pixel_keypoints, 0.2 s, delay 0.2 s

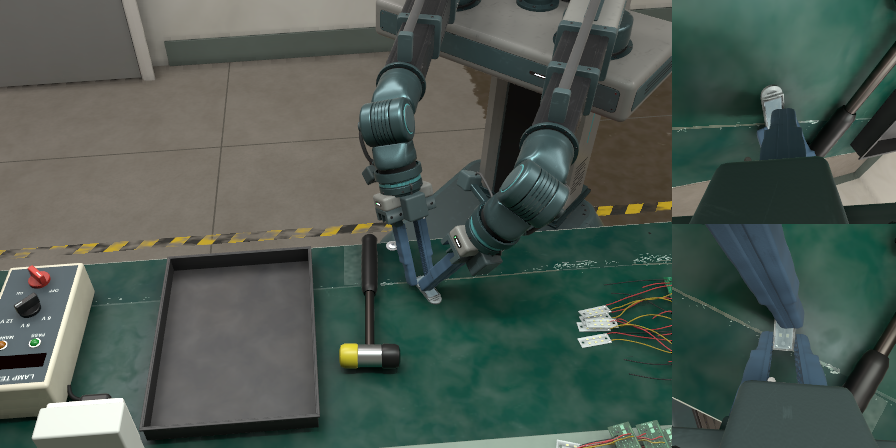R 128 76 1053, 23 93 30, -90 32 -29, 19. L 138 87 1028, -44 52 73, -83 7 -56, 0. Camera 789, -4 -74 -68

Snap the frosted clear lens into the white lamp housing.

R567463500592567500572579501 L635526502585589503595586502
